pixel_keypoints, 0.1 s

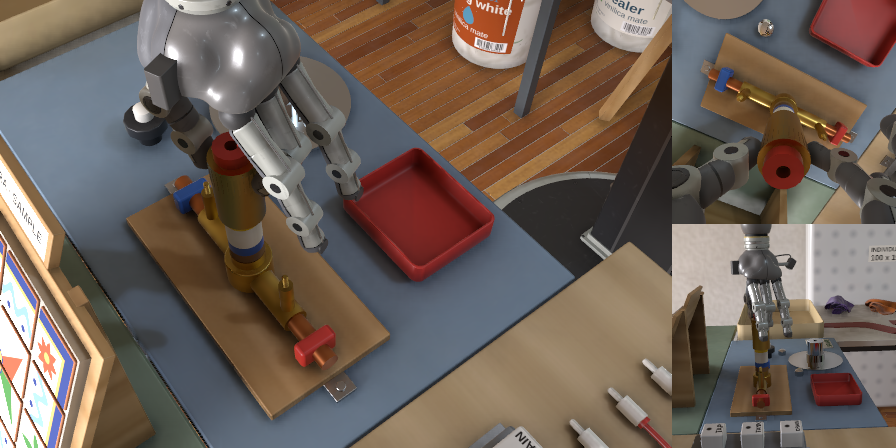R -86 -52 649, 0 59 81, 87 40 -29, 36, tips 0 -31 175, 30 94 176, 0 29 177, -30 95 176. Camera 1515, 0 -59 -80

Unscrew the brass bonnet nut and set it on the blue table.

R373185449371351454415379459t500524491i500501500m500467486r500500499
